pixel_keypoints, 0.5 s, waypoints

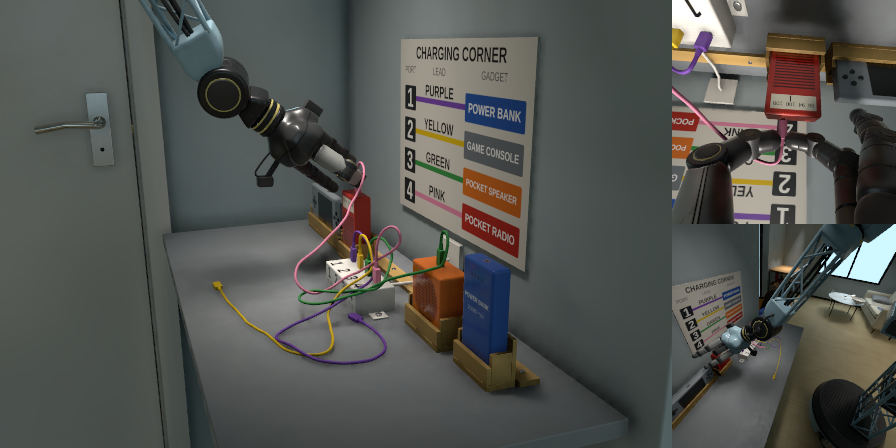R 34 -78 1179, 77 51 39, -32 -23 92, 3, tips 0 -16 159, 30 94 177, 0 11 162, -30 95 176. Camera 393, -2 -96 -27

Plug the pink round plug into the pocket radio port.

R465386502520444504516441500t500520486i500499500m500469477r500499500
